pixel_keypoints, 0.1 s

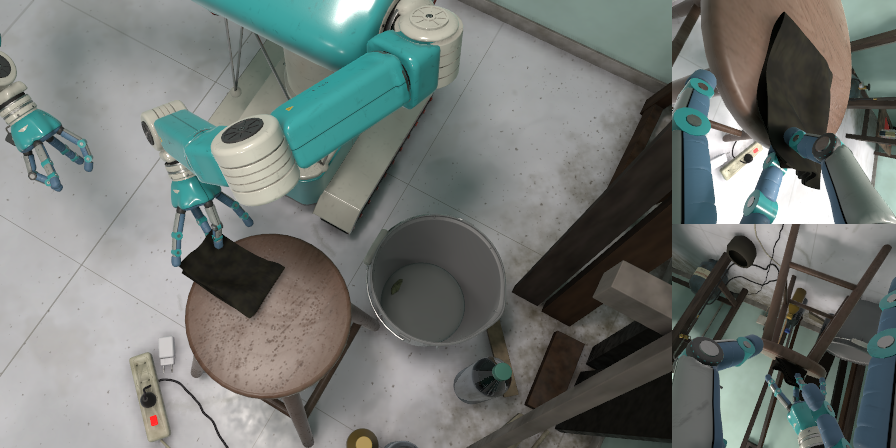R -477 -87 1191, 53 78 33, 84 -55 -4, 50, tips 0 -31 123, 94 0 110, 0 32 123, -92 0 112. L -213 28 1153, 29 89 37, 62 12 -78, 0, tips 0 10 125, 73 0 123, 0 -4 127, -78 0 121. Camera 1586, 0 -32 -95

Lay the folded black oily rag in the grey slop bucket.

Rt500500500i503500497m500500500r497500497 L353429500380524502377521498t500481488i493500502m500528483r507500502
